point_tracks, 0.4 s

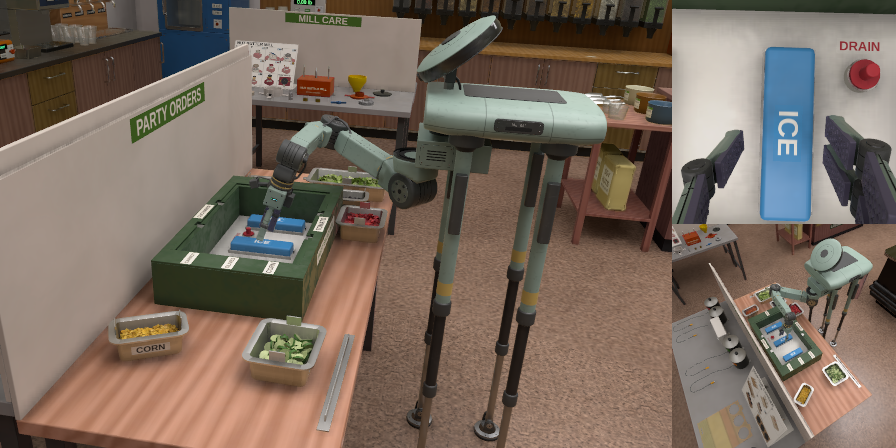R -207 17 1790, -35 84 41, 14 -39 91, 68. Base. Camera 829, 5 -92 -40
0: (276.4, 193.3, 1.741)
1: (259.8, 235.1, 1.750)
2: (267.1, 223.0, 1.830)
base: (0.000, 0.000, 0.000)

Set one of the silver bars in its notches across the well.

0: (284.3, 178.9, 1.665)
1: (269.5, 220.8, 1.685)
2: (270.1, 214.1, 1.729)
